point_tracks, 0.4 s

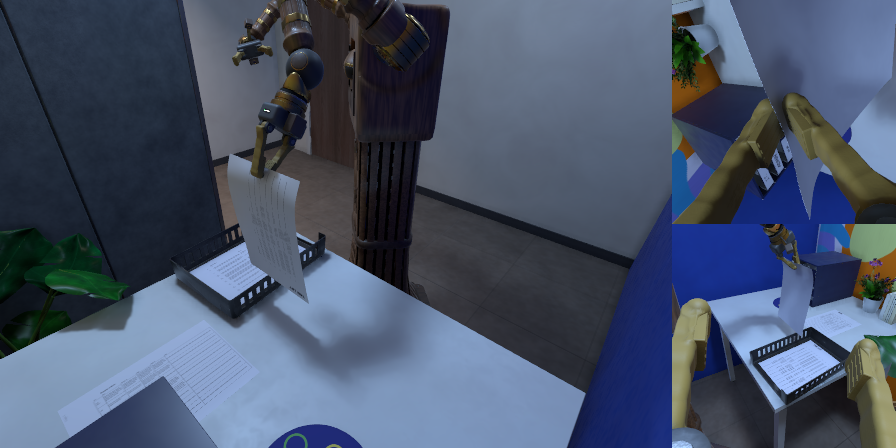R -274 -553 1172, 26 57 -78, -95 31 -9, 100. L -142 -99 680, -40 92 4, 53 20 82, 1. Camera 1386, 1 -85 -53
0: (249.1, 48.3, 1.266)
1: (269.4, 50.1, 1.177)
2: (234.1, 59.8, 1.166)
10: (285.4, 112.9, 0.675)
11: (264.6, 173.0, 0.689)
12: (256.7, 169.5, 0.671)

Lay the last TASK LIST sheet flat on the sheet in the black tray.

0: (249.2, 48.2, 1.266)
1: (269.4, 50.1, 1.177)
2: (234.1, 59.8, 1.166)
10: (240.6, 106.1, 0.733)
11: (221.1, 161.3, 0.741)
12: (213.6, 157.8, 0.724)
